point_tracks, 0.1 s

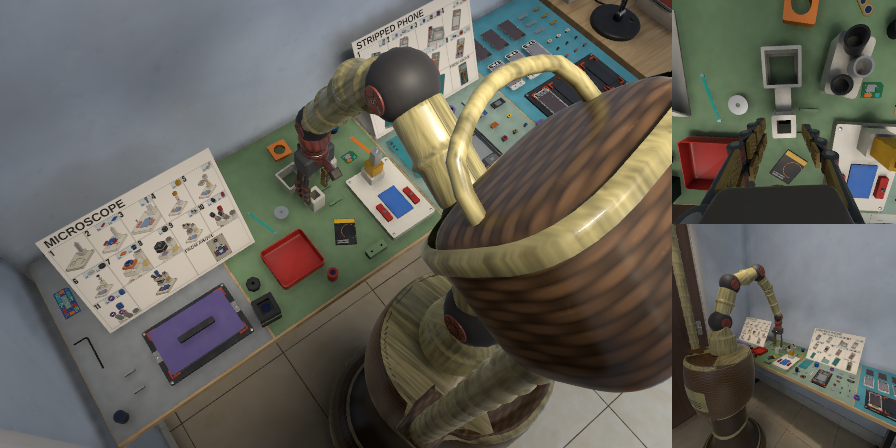R -57 -96 1404, -3 46 89, 74 -58 33, 56. Base. Camera 2092, 3 -46 -89
0: (313.4, 161.7, 1.298)
1: (302.5, 195.1, 1.392)
2: (324.2, 179.1, 1.417)
base: (0.000, 0.000, 0.000)

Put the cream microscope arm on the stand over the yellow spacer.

0: (313.4, 164.1, 1.307)
1: (302.7, 197.1, 1.401)
2: (324.2, 181.2, 1.426)
